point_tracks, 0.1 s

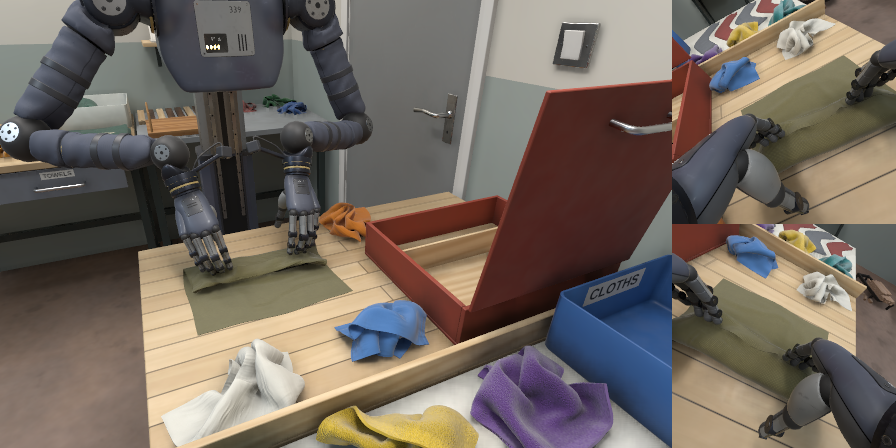R -247 56 878, 16 75 64, 41 54 -74, 91, tips 15 -6 125, 21 100 126, 4 99 125, -12 100 122, -28 100 105. L -114 26 929, -29 84 46, -41 -54 73, 90, tips 15 5 125, 21 -99 125, 4 -99 125, -13 -99 121, -28 -99 105. Base. Camera 1304, 1 -89 -46
0: (198.6, 205.5, 0.802)
1: (214.2, 235.0, 0.919)
2: (224.6, 265.4, 0.837)
3: (0.015, -0.006, 0.125)
4: (0.021, 0.100, 0.126)
5: (0.004, 0.099, 0.125)
6: (-0.012, 0.100, 0.122)
7: (-0.028, 0.100, 0.105)
10: (297.5, 187.7, 0.874)
11: (276.9, 221.4, 0.969)
12: (292.6, 248.6, 0.889)
13: (0.015, 0.005, 0.125)
14: (0.021, -0.099, 0.125)
15: (0.004, -0.099, 0.125)
16: (-0.013, -0.099, 0.121)
17: (-0.028, -0.099, 0.105)
base: (0.000, 0.000, 0.000)

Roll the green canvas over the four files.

0: (198.7, 206.5, 0.803)
1: (214.3, 235.8, 0.920)
2: (224.7, 266.3, 0.838)
3: (0.015, -0.006, 0.124)
10: (297.5, 188.1, 0.875)
11: (276.9, 221.8, 0.970)
12: (292.6, 249.0, 0.890)
13: (0.015, 0.005, 0.124)
16: (-0.013, -0.100, 0.121)
17: (-0.028, -0.100, 0.105)
